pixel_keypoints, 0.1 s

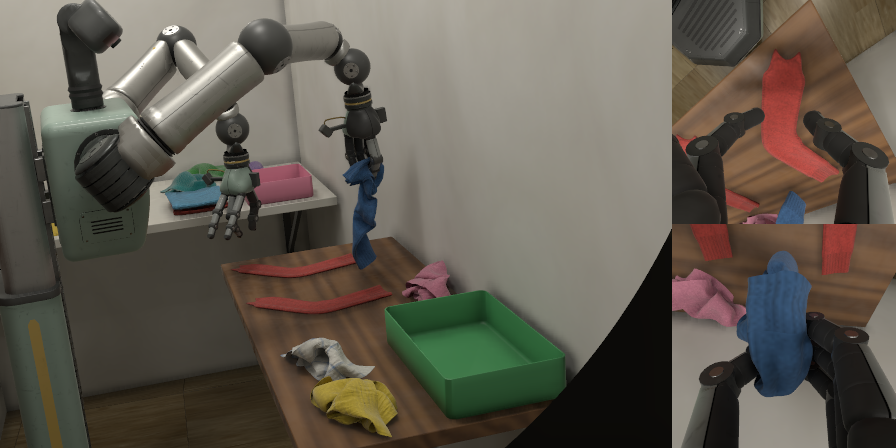R 75 -113 2004, 18 92 35, -43 -25 87, 3, tips 0 -8 143, 23 7 145, 0 13 146, -23 6 146. L -212 7 2150, 10 96 27, 47 -28 83, 36, tips 0 28 145, 23 -102 129, 0 -26 147, -23 -103 129. Base. Camera 686, -9 -96 -27

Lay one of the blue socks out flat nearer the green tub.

R524344501535425502531422499t500503499i500499499m500496499r500500500 L403429500415499499403507501t500500500i500500500m500500500r500500501 B500500500
